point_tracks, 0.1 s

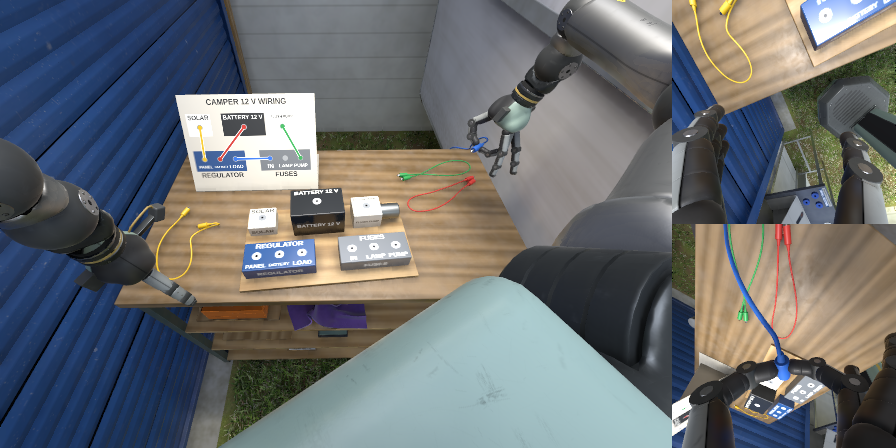R 379 -201 732, -29 54 79, 54 77 -33, 8, tips 0 -15 128, 23 104 128, 0 11 130, -23 79 145. L -333 103 501, -9 49 87, 89 44 -15, 126, tips 0 76 145, 23 -74 147, 0 -74 147, -23 -74 147. Base. Head -31 52. Camera 681, 0 -61 -79
0: (511.7, 109.4, 0.637)
1: (472.3, 144.6, 0.737)
2: (479.8, 151.8, 0.728)
3: (0.000, -0.015, 0.128)
4: (0.023, 0.104, 0.128)
5: (0.000, 0.011, 0.130)
6: (-0.023, 0.079, 0.145)
10: (114.5, 253.5, 0.397)
11: (186.3, 297.8, 0.490)
12: (123.9, 260.7, 0.512)
13: (0.000, 0.076, 0.145)
14: (0.023, -0.074, 0.147)
15: (0.000, -0.074, 0.147)
16: (-0.023, -0.074, 0.147)
base: (0.000, 0.000, 0.000)
head: (-0.538, 0.914)

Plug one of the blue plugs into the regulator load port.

0: (514.7, 92.0, 0.619)
1: (474.8, 127.9, 0.724)
2: (479.6, 133.5, 0.719)
3: (0.000, -0.003, 0.121)
4: (0.023, 0.103, 0.128)
5: (0.000, -0.010, 0.116)
6: (-0.023, 0.080, 0.144)
10: (114.4, 253.6, 0.397)
11: (186.3, 297.7, 0.491)
12: (123.8, 260.7, 0.513)
base: (0.000, 0.000, -0.001)
head: (-0.541, 0.914)
